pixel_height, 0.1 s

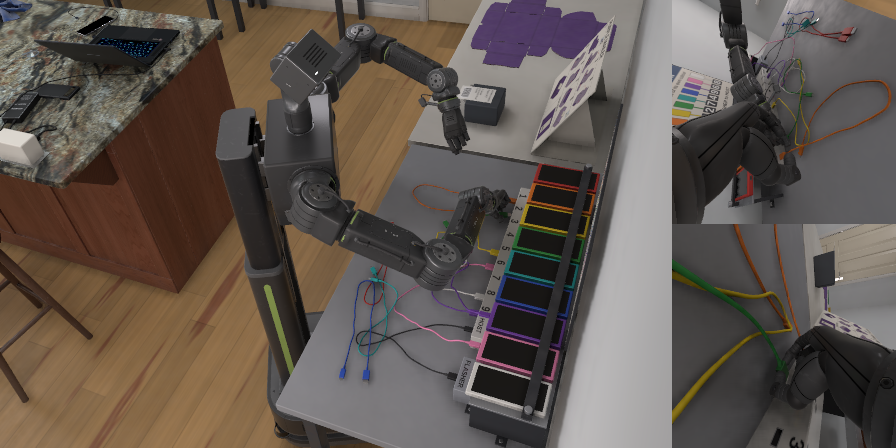R 327 1362 1320, 56 82 -6, 11 0 99, 5, tips 15 27 90, 15 51 92, 5 38 53, -9 35 48, -18 35 43. L 217 1229 1473, 34 94 -5, 14 0 99, 15, tips 14 -20 91, 14 -59 92, 6 -37 62, -8 -34 56, -17 -33 50. Base. Camera 1370, -8 71 70, 99 11 0

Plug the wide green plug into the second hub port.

R502213016498512490495t501512493i503486491m500501498r500501498l500501499 L457148141500500500499t500500500i500500500m500500500r500500499l500500499 B500500500
